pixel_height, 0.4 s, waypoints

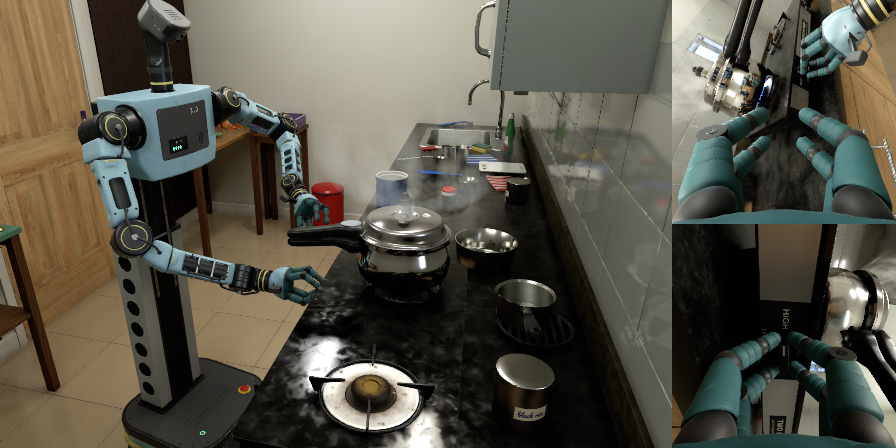R -54 671 1179, 97 0 -26, 2 -100 7, 5, tips 18 -11 131, 19 10 130, -19 10 130, -19 -11 131. L -63 586 1402, 38 26 -89, -52 85 3, 30, tips 19 23 131, 19 -23 131, -19 -23 131, -19 23 131. Base. Camera 735, 0 38 92, 100 1 0

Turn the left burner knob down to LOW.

R318287064500500500495t500511496i501474484m502482491r501524487 L317224148500500500499t500500500i500500500m500500500r500500500 B500500500
